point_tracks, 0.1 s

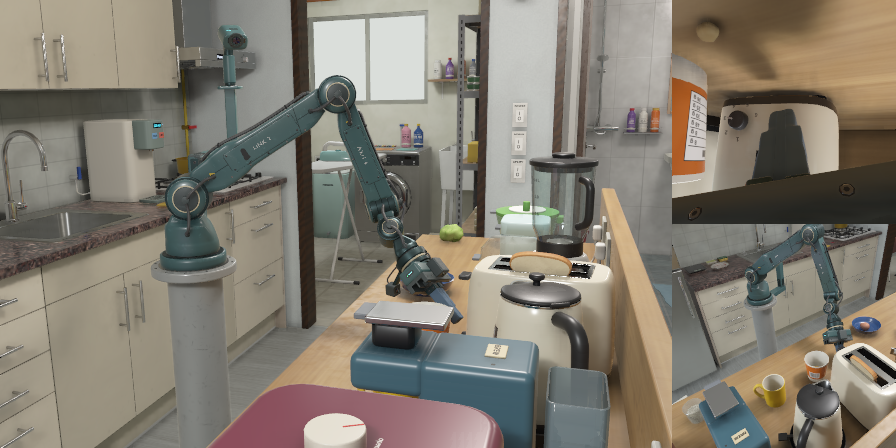R 231 179 1270, 54 74 -41, 55 6 83, 0. Camera 483, -2 -98 -20
0: (417.6, 267.8, 1.319)
1: (451.9, 315.4, 1.261)
2: (456.0, 314.8, 1.278)

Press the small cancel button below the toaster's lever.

0: (406.2, 251.5, 1.334)
1: (435.1, 298.3, 1.260)
2: (447.8, 297.2, 1.310)
